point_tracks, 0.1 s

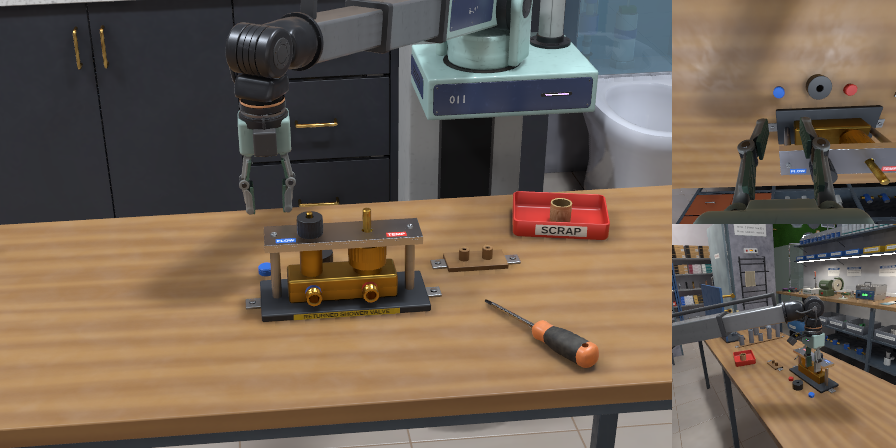R -98 -33 1527, 3 89 46, 100 -6 6, 40. Base. Camera 798, -2 -89 -46
0: (262.9, 123.4, 1.472)
1: (247.0, 201.5, 1.526)
2: (288.4, 199.0, 1.529)
base: (0.000, 0.000, 0.000)

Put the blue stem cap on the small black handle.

0: (259.4, 145.8, 1.498)
1: (243.6, 221.7, 1.551)
2: (284.4, 219.3, 1.555)
